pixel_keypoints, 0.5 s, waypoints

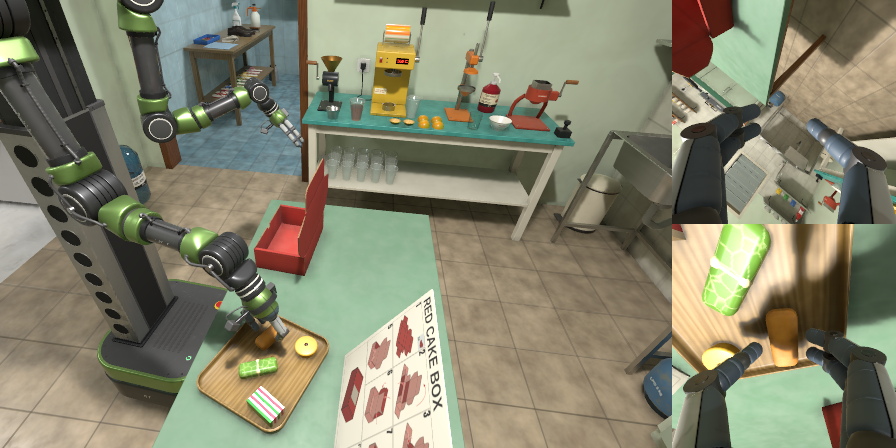R -160 251 829, 4 72 69, -81 -38 44, 47, tips 0 -33 145, 12 32 146, -12 32 147. L -142 -310 1330, 65 75 12, -8 -9 99, 51, tips 0 35 145, 12 -34 147, -12 -33 146. Base. Camera 1534, 4 -79 -61

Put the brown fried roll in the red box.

R424622515445675512422651515t500500501i500500500m500501500 L441340500462379504462375496t500500500i500500500m500500500 B500500500
